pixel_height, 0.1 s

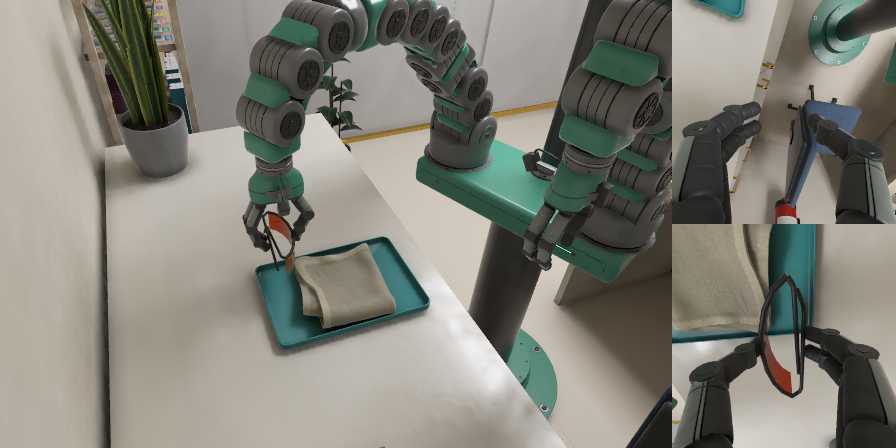R -98 596 692, -1 100 0, -95 -1 -31, 40, tips 0 -29 145, 12 28 147, -12 29 146. L 327 501 559, 0 100 0, 80 0 60, 50, tips 0 34 146, 12 -33 146, -12 -33 147. Camera 692, 0 63 77, 100 0 0

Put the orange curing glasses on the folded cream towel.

R306241097500499499485t500509497i500493498m500493498 L553246192500500500501t500500500i500500500m500500500
